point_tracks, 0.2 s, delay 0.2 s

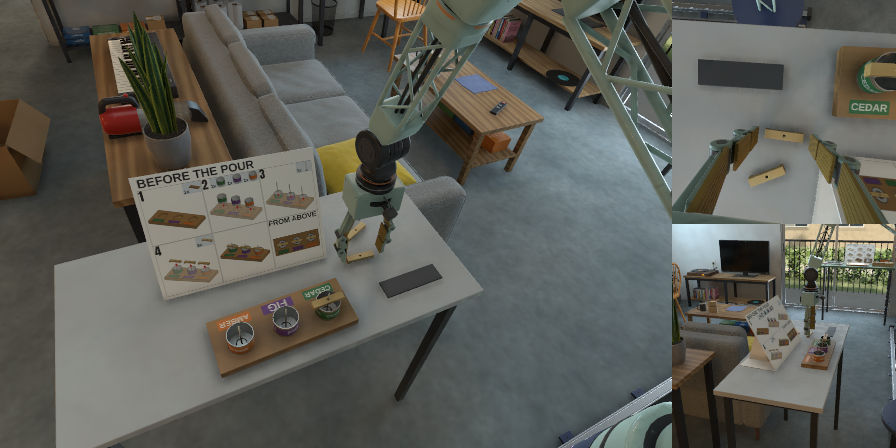R 69 65 1076, -8 68 73, -93 21 -29, 98. Base. Camera 872, 8 -67 -73
0: (366.9, 216.3, 0.988)
1: (380.5, 242.4, 1.093)
2: (340.2, 252.2, 1.059)
base: (0.000, 0.000, 0.000)

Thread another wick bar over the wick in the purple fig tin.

0: (366.2, 221.1, 1.000)
1: (379.7, 246.4, 1.105)
2: (339.9, 256.3, 1.071)
